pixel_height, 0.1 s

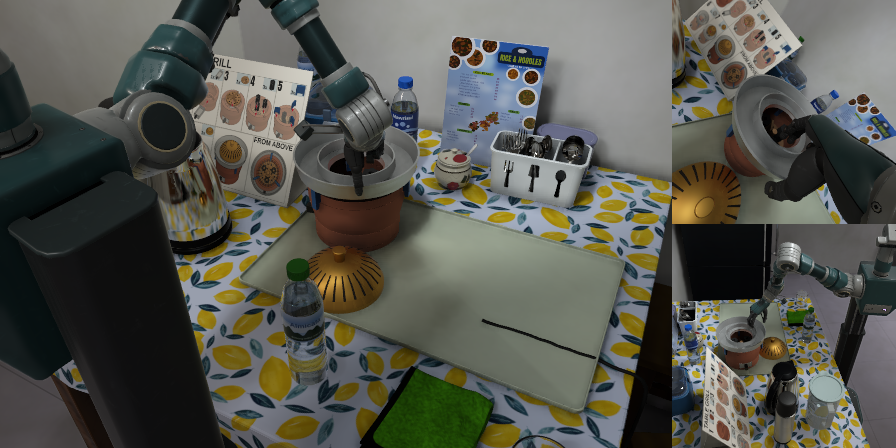R 15 630 986, 3 100 9, -2 -9 100, 69, tips 15 5 124, 24 88 126, 7 89 126, -10 40 66, -22 39 60. Base. Camera 845, -3 60 80, 100 4 0

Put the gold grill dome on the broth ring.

R355165242499492499497t500503500i500499500m500497500r500500499l500499500 B500500500
